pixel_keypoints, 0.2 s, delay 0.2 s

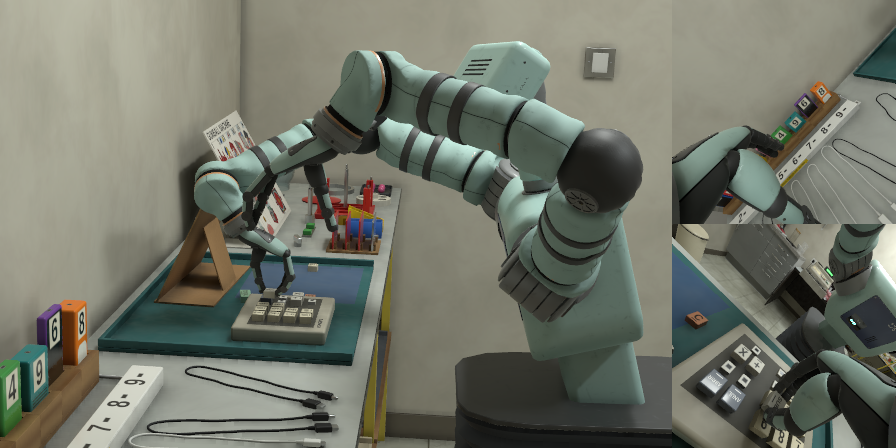R -114 112 1972, -3 98 22, 98 7 -16, 17, tips 13 24 104, 18 53 105, 4 53 105. L -55 -2 1386, -3 98 22, 100 5 -8, 81, tips 13 10 103, 18 -89 104, 3 -90 105. Base. Camera 616, 3 -98 -22

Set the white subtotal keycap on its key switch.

R446489517442584519448589514t500509497i499495499m500497499 L457352500 B500500500
